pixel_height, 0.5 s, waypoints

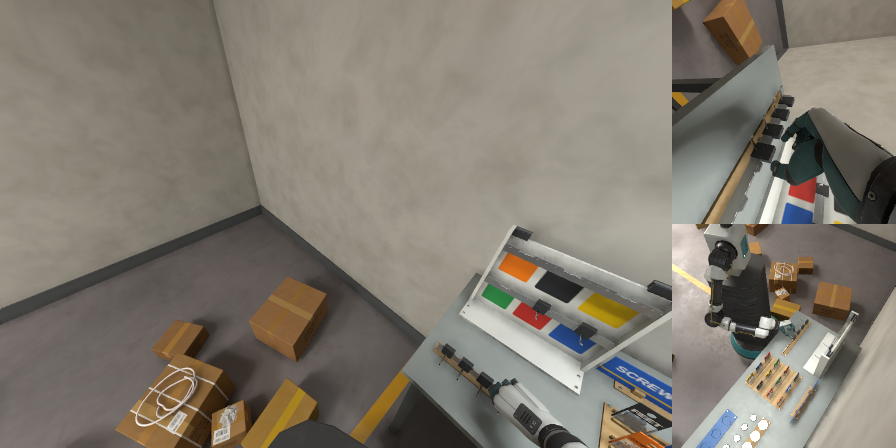R 424 680 188, 51 73 46, -68 0 74, 20, tips 15 22 124, 15 72 125, 7 44 74, -10 40 66, -22 39 59. Base. Camera 751, 0 60 80, 100 0 0

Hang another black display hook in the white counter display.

R507394044500500500496t500504500i500495500m500500500r500500500l500500500 B500500500
